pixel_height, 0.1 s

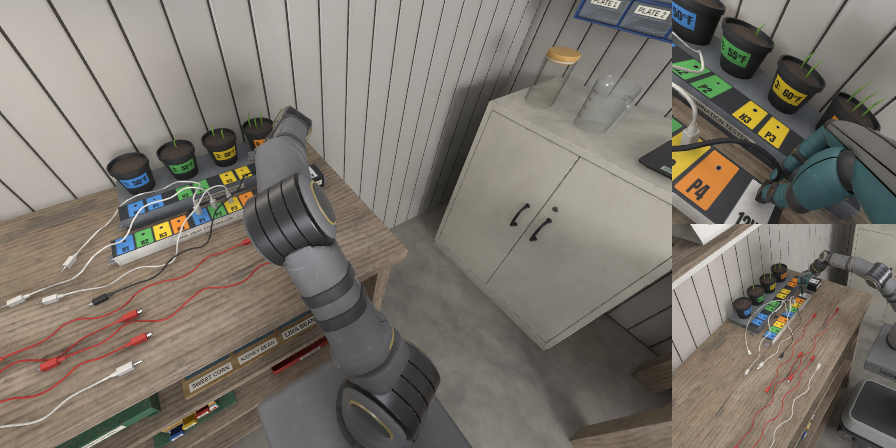R -189 498 598, -20 97 -13, -51 0 86, 0, tips 12 30 105, 14 47 106, 6 36 62. Base. Head -30 49. Camera 571, 0 75 66, 100 0 0

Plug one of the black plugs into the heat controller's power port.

R262178068t501506498i501492497m500500499 B500500500
